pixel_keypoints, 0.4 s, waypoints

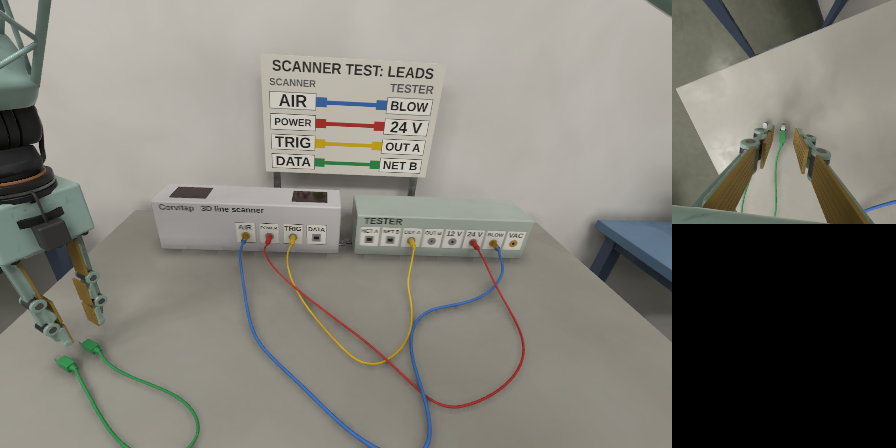R -439 164 572, -4 87 49, 46 -42 78, 40. Camera 507, 5 -87 -49

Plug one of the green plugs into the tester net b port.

R218559505225662504262629504
